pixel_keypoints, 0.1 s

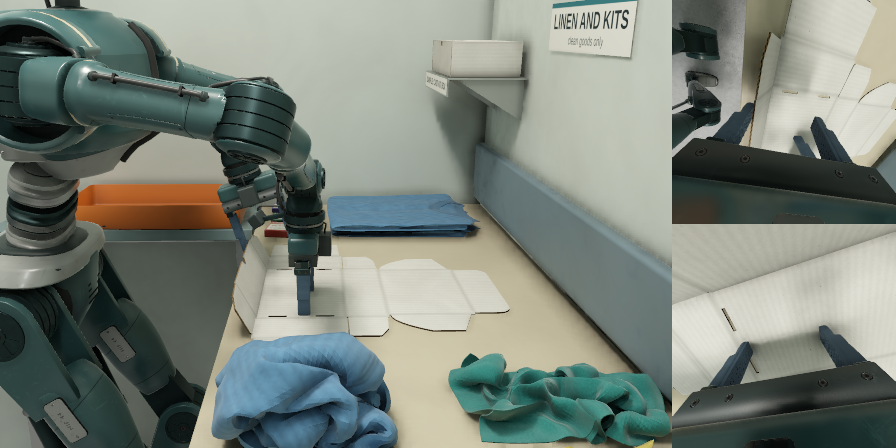R -52 124 1128, 1 96 29, 2 -29 96, 94. L -132 26 1248, 30 91 28, 95 -30 -6, 80. Base. Camera 455, 0 -96 -28

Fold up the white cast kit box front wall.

R466516501464635499469594503 L422430500465506501420527500
